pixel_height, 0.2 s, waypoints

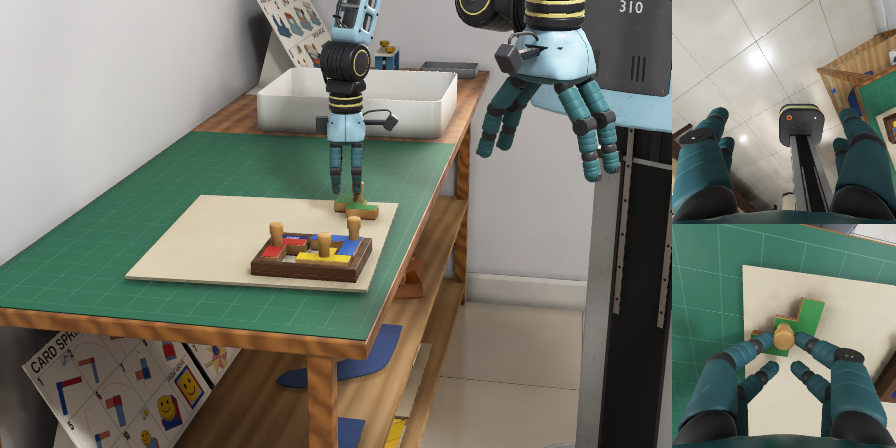R 12 561 1745, 0 100 0, -5 0 -100, 18, tips 19 -17 131, 19 17 131, -19 15 131, -19 -14 131. L 218 304 1038, 0 100 0, -72 0 69, 112, tips 19 66 131, 19 -66 131, -19 -66 131, -19 66 131. Base. Camera 624, 0 34 94, 100 1 0

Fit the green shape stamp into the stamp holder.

R346183062500500500503t500498500i500501500m500496500r500504500 L545152320 B500500500
